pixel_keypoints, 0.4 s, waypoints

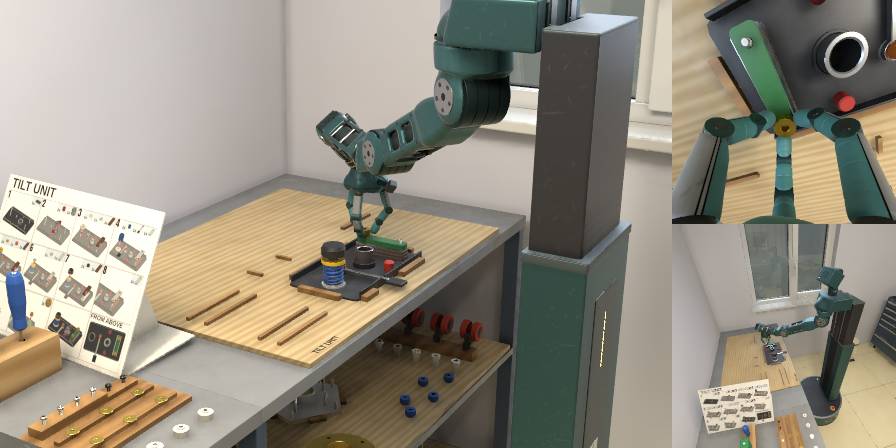R 66 9 2359, 0 95 32, -99 3 -11, 24, tips 0 -20 152, 18 11 153, -17 10 153. Base. Camera 1629, 0 -95 -33

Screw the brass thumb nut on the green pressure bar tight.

R528430500535501506520509493t500497500i501501499m498501500 B500500500
